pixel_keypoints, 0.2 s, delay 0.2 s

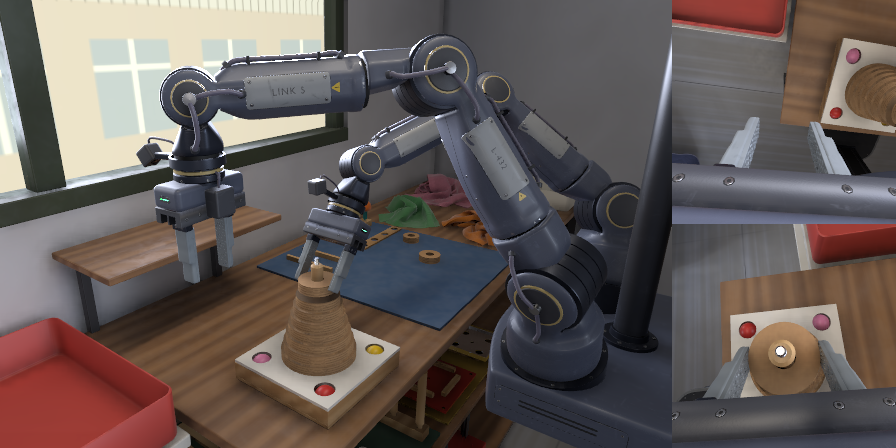R -32 98 904, -35 92 -14, -77 -20 60, 69. L -172 55 689, 1 94 33, 56 -28 77, 50. Base. Camera 591, 0 -94 -34

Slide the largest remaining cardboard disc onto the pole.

R505495502499597505464578501 L364431500392547500353573500 B500500500
